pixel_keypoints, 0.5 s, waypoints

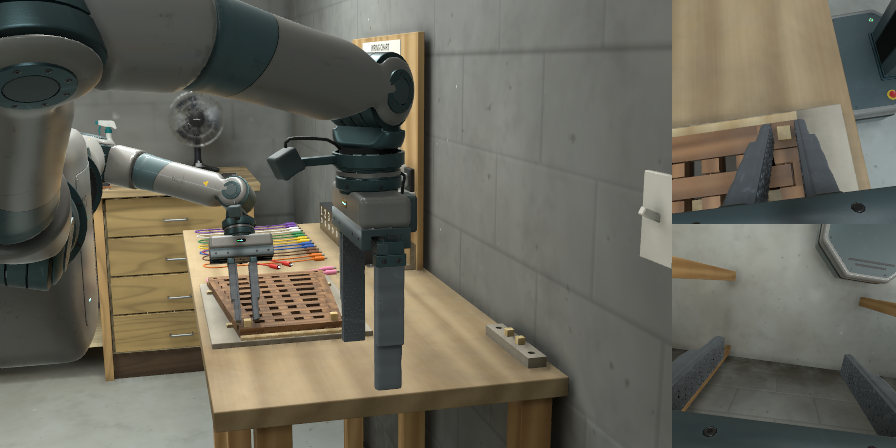R 33 127 835, 1 98 19, -21 -19 96, 128. L -178 184 1664, 12 94 -32, -98 6 -20, 24. Base. Camera 550, -1 -98 -19

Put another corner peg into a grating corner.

R532513500552727500515654500 L407545499402630499421629498 B500500500
